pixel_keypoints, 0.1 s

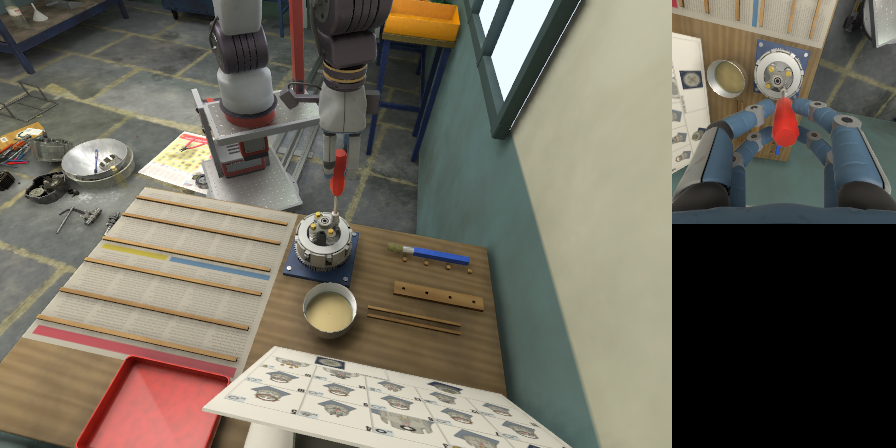R 4 -104 562, -5 64 77, -4 -77 64, 18, tips 18 -17 146, 18 17 147, -18 17 146, -18 -17 146. Camera 626, 5 -63 -77

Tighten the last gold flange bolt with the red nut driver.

R506314498505420500499400498t500500501i500500500m500500500r500500500
